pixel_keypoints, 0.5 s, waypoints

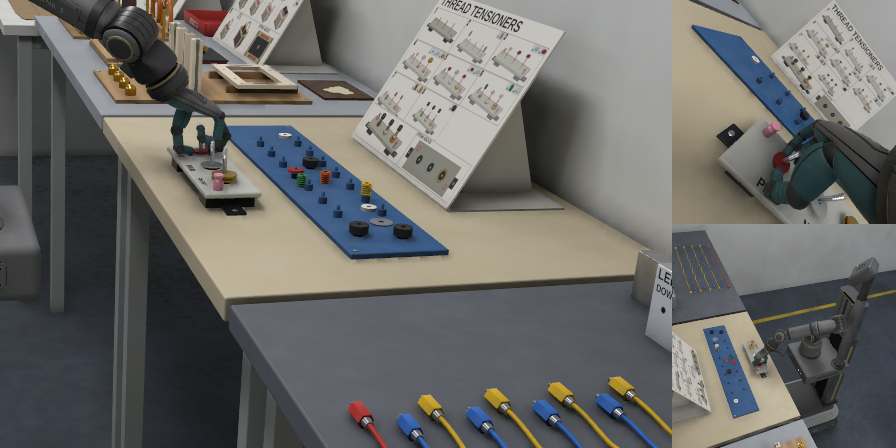R -204 -102 1696, -4 95 32, 94 -7 33, 11, tips 15 23 91, 15 55 92, 6 37 54. Base. Camera 470, 8 -95 -31

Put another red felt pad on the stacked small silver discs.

R369250493356369492380367494t499495500i499505499m500499504 B500500500
